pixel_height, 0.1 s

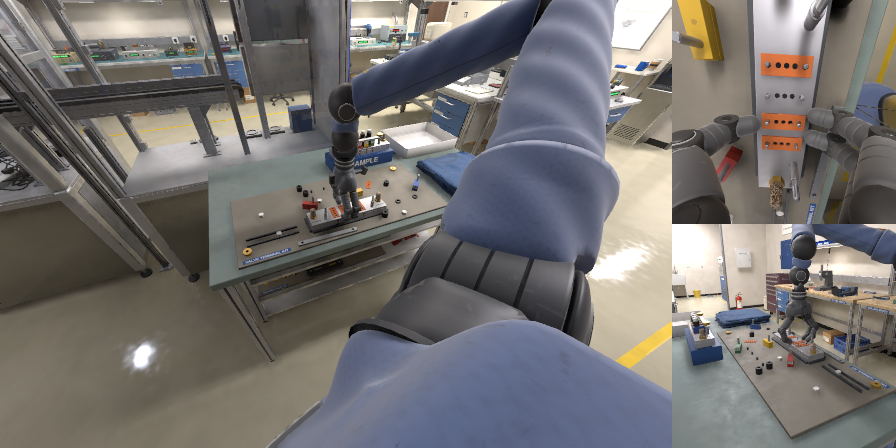R 25 539 630, 0 100 0, 37 0 -93, 55, tips 0 -40 161, 15 37 163, -15 37 163. Base. Head -48 44. Camera 586, 0 70 72, 100 0 0

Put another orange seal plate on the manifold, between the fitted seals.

R342206058500500500501t500498501i500499500m500499500 B500500500 E500500
